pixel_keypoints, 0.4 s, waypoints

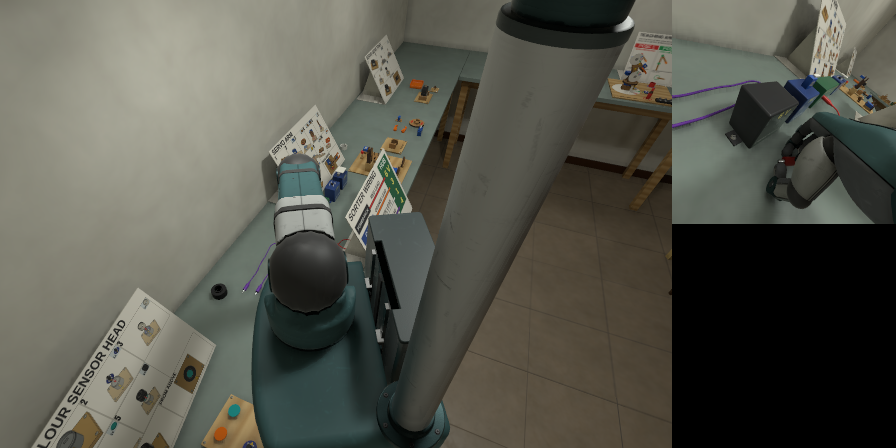R -126 182 1319, -16 70 70, 9 -69 72, 6, tips 18 31 105, 18 59 107, 6 44 65. Base. Camera 1043, 0 -72 -70

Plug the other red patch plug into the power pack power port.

R470542500466580497467568503t500501500i499504501m500500506
